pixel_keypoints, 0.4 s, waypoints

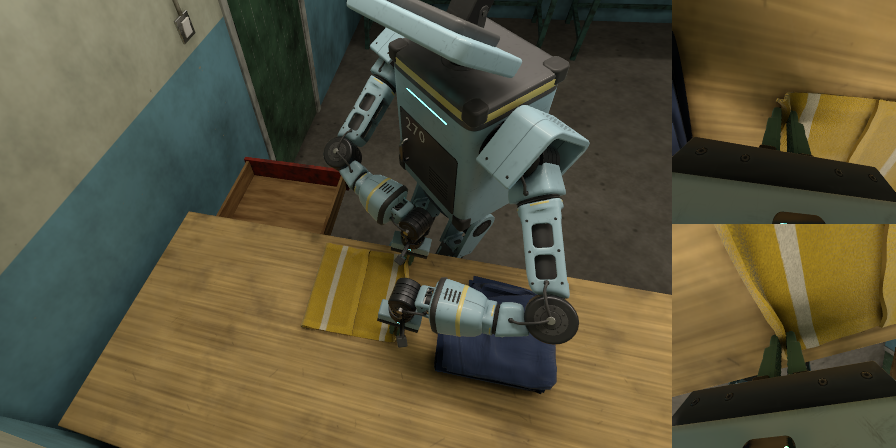R 228 118 1229, 3 57 82, -95 -23 20, 9. L 172 305 1099, 1 61 79, -95 -25 20, 9. Base. Camera 1893, -10 -59 -80

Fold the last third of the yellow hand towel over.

R573524502571555503565552502 L562630502553655501561658503 B500500500
